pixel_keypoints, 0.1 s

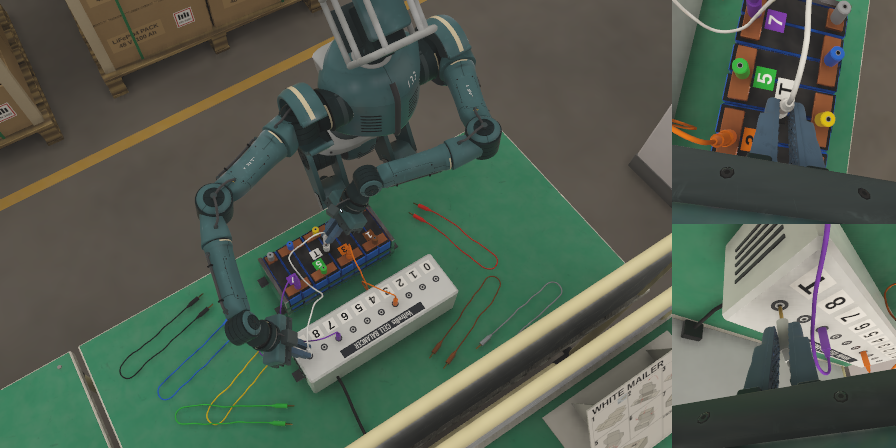R -74 303 1490, 61 38 70, -1 -88 48, 10. L -20 32 1623, -46 65 60, -51 -75 42, 10. Base. Camera 1617, -4 -46 -88

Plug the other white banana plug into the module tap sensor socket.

R434670503468694505468682501 L513472503490513501493522504 B500500500
